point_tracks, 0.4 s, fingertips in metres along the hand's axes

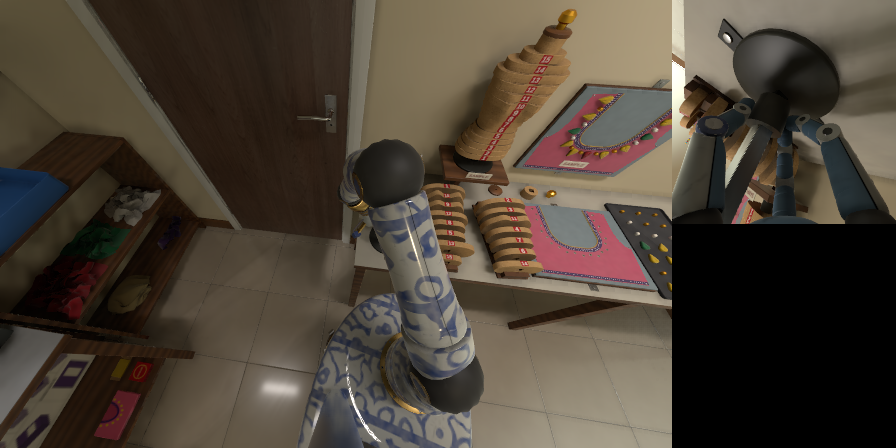R 187 8 813, 59 39 71, -18 -79 59, 26, tips 0 -46 153, 7 5 147, -6 5 147. Base. Camera 744, 0 -53 -85
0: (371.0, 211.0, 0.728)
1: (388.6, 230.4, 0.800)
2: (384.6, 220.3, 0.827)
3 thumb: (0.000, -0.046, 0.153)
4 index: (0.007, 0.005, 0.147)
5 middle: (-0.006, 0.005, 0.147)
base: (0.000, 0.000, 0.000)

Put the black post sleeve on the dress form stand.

0: (370.2, 213.3, 0.740)
1: (386.8, 230.5, 0.816)
2: (384.2, 223.7, 0.835)
3 thumb: (0.000, -0.027, 0.151)
4 index: (0.000, -0.009, 0.139)
5 middle: (0.001, -0.008, 0.138)
